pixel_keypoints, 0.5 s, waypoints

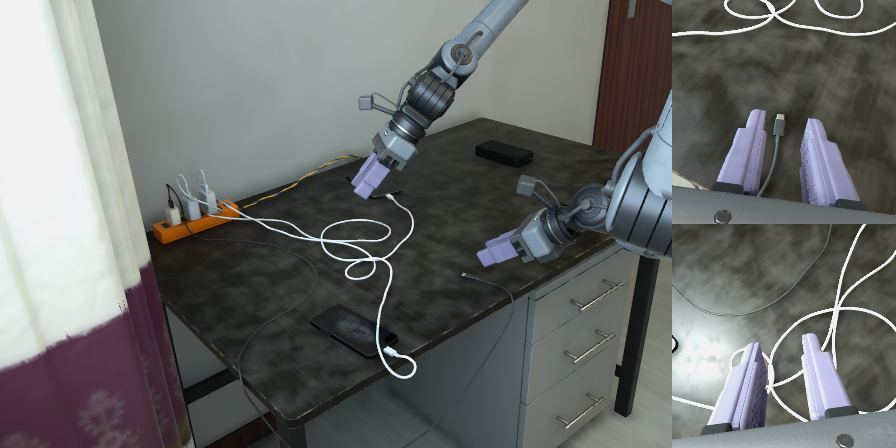R 49 -71 1209, -58 76 31, -10 -44 89, 30. L 271 49 1121, -64 35 69, 55 -41 72, 30. Base. Camera 1380, -7 -89 -45

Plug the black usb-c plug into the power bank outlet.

R563366500 L706511510653536509641555509 B500499500
